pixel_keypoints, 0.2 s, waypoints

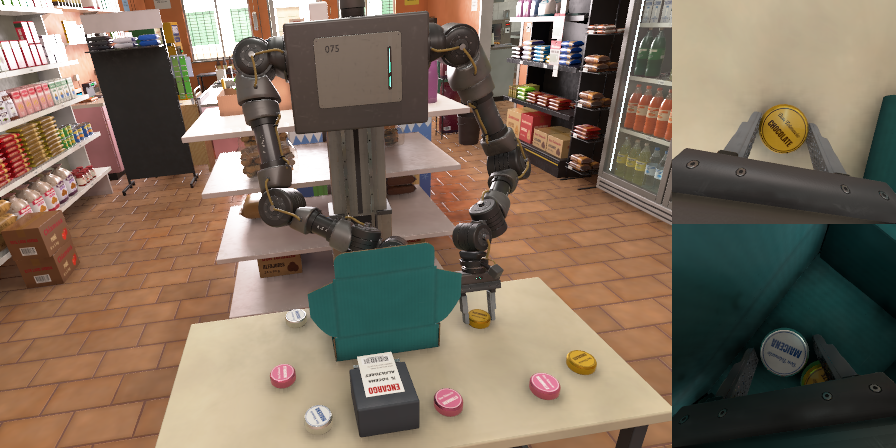R 119 273 1082, -10 98 14, -85 -16 50, 72. L 368 239 1121, 11 99 9, -99 12 -7, 58. Base. Camera 736, -8 -90 -42

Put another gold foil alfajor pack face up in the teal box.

R552587496564666497530650496 L636564497627635497653629497 B500500500
